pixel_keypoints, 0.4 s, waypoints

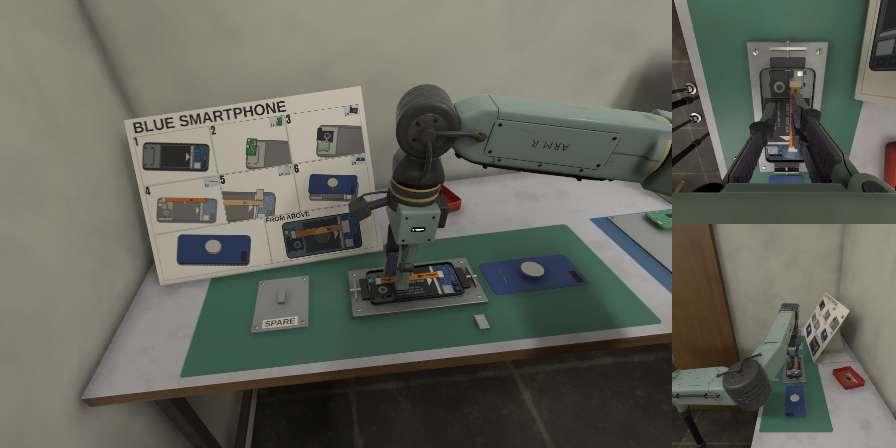R 102 78 544, 0 80 60, -5 -60 80, 18. Camera 443, -11 -79 -60

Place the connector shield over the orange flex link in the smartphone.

R657511377641631380628589408
